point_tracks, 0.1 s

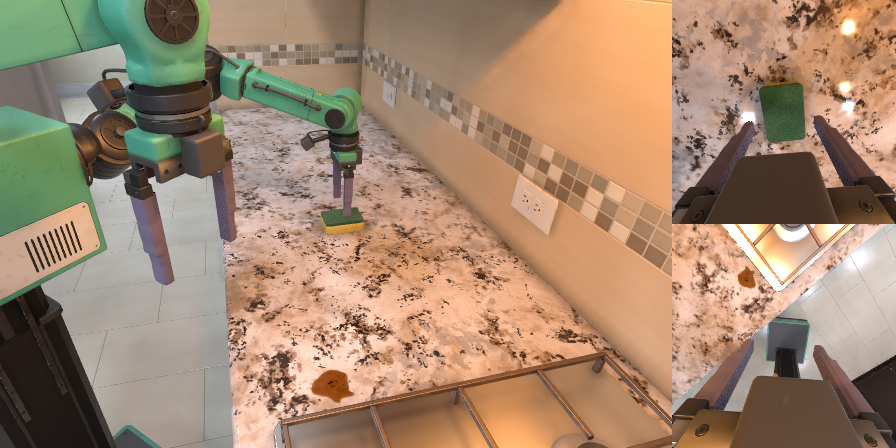R -147 27 458, -2 85 52, -51 44 -74, 80. L 14 -53 1025, -2 85 52, 25 51 -82, 80. Camera 562, 2 -85 -52
0: (178.0, 140.7, 0.395)
1: (229.4, 227.1, 0.494)
2: (158.5, 272.6, 0.421)
10: (342.1, 153.5, 0.962)
11: (346.6, 210.8, 0.984)
12: (335.5, 191.2, 1.066)

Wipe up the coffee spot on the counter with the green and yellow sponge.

0: (177.8, 140.7, 0.395)
1: (229.4, 227.0, 0.494)
2: (158.6, 272.7, 0.421)
10: (342.5, 159.1, 0.969)
11: (347.1, 215.9, 0.990)
12: (335.7, 196.1, 1.072)
